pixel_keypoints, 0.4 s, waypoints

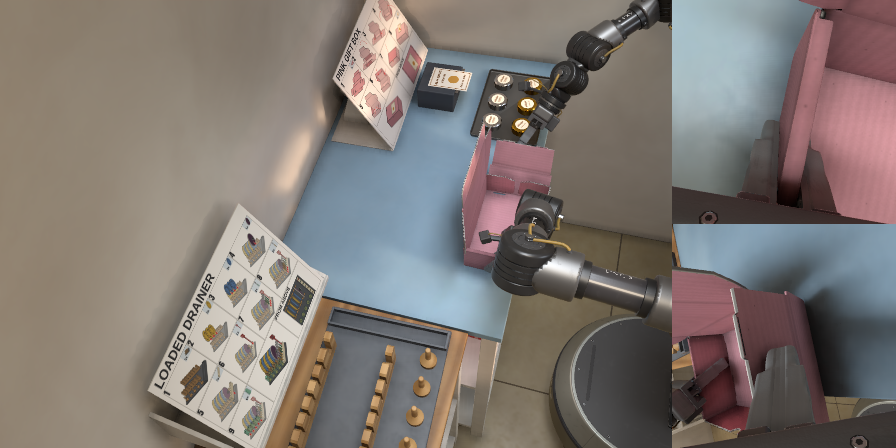R 479 -202 1784, -51 78 36, 33 -21 92, 0. L 387 103 1706, -28 41 87, 33 -81 49, 9. Base. Camera 2382, -13 -55 -83

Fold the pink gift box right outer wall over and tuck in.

R703358486673418483676410503 L675537507653558506651569508 B500500500
